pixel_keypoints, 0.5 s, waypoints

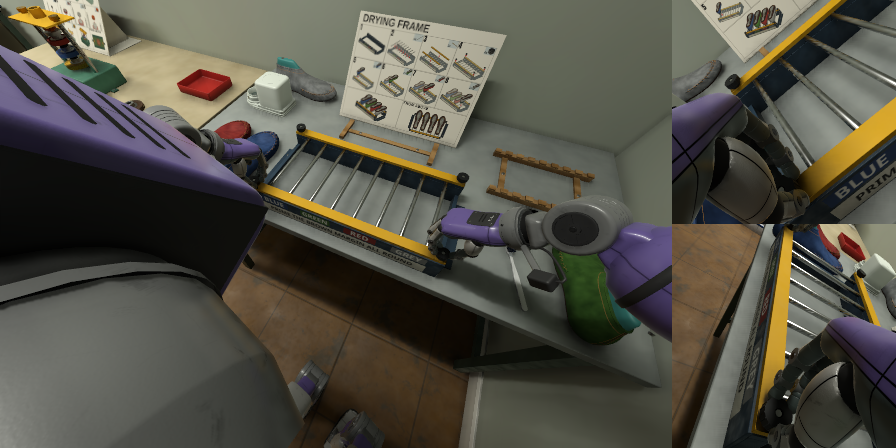R 221 56 498, 0 53 85, -76 -55 34, 16, tips 10 29 124, 24 61 125, 6 60 125, -11 43 56. L -201 -109 605, 0 54 84, -54 71 -45, 13, tips 21 -34 123, 23 -59 124, 6 -65 125, -10 -43 56. Base. Head 40 57. Camera 541, 0 -54 -84

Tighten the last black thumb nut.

R633494497615550494596533499t500499500i500502500m500501500r500500500 L402374499412441497423425502t500501500i500498501m500499500r500500500 B500500500
